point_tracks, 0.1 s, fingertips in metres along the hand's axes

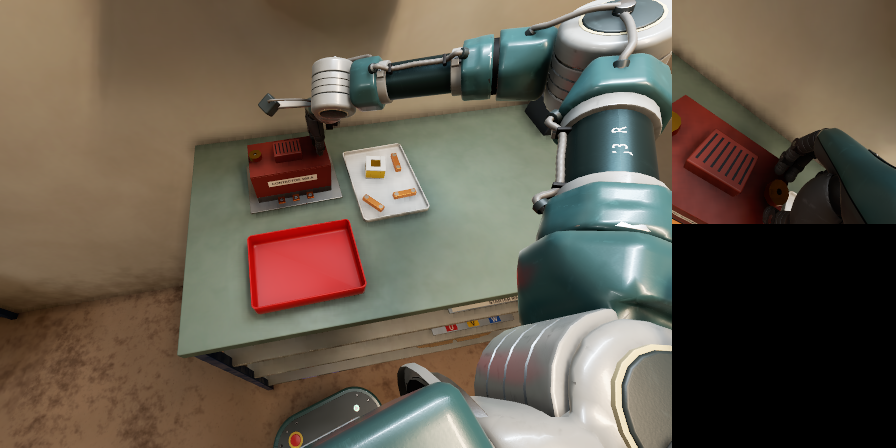R -40 -182 688, -1 54 84, -20 -83 52, 34, tips 16 22 124, 23 71 125, 6 71 125, -10 42 58, -22 41 53. Base. Head -24 57. Camera 605, 0 -54 -84
0: (314.4, 92.3, 0.586)
1: (319.2, 149.3, 0.673)
2: (315.1, 132.4, 0.702)
3 thumb: (0.016, 0.022, 0.124)
4 index: (0.023, 0.071, 0.125)
5 middle: (0.006, 0.071, 0.125)
6 ring: (-0.010, 0.042, 0.058)
7 little: (-0.022, 0.041, 0.053)
base: (0.000, 0.000, 0.000)
head: (-0.422, 1.001)

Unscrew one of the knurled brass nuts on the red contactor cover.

0: (313.7, 92.5, 0.587)
1: (312.7, 150.0, 0.673)
2: (320.9, 132.6, 0.703)
3 thumb: (0.015, 0.020, 0.124)
4 index: (0.023, 0.072, 0.126)
5 middle: (0.006, 0.074, 0.125)
6 ring: (-0.010, 0.041, 0.062)
7 little: (-0.021, 0.040, 0.056)
